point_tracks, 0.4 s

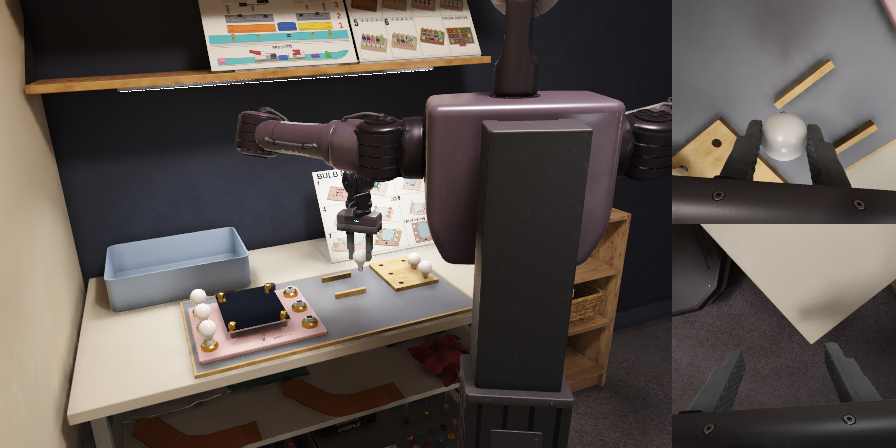R 588 55 1364, 4 94 34, 28 -33 90, 69. L 65 84 1397, 4 94 35, -92 -10 38, 38. Base. Camera 1459, -4 -94 -34
0: (565.0, 200.1, 1.323)
1: (562.0, 250.5, 1.323)
2: (558.2, 237.9, 1.404)
10: (358.1, 211.9, 1.355)
11: (349.2, 252.9, 1.408)
12: (369.4, 255.6, 1.386)
base: (0.000, 0.000, 0.000)

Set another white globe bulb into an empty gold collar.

0: (564.9, 200.1, 1.323)
1: (561.8, 250.5, 1.323)
2: (558.0, 237.9, 1.404)
10: (331.6, 227.5, 1.274)
11: (322.9, 273.2, 1.311)
12: (344.5, 270.9, 1.318)
